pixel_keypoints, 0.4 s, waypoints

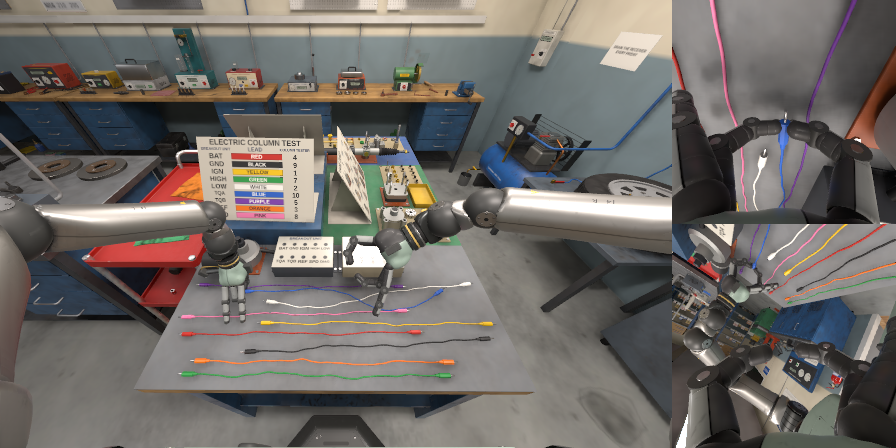R 36 110 529, -82 52 26, 49 86 -15, 22, tips 0 -21 129, 23 102 129, 0 19 131, -23 102 129. L -298 224 729, 3 79 61, -5 -61 79, 4, tips 0 12 128, 23 -96 135, 0 -10 130, -23 -96 135. Base. Head 0 44. Camera 688, 0 -72 -70

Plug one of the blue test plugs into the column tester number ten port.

R559531499t500500500i500500500m500501500r500500500 L398538434414583417412588424t500484489i500509506m500526480r500509506 B500500500 E499500
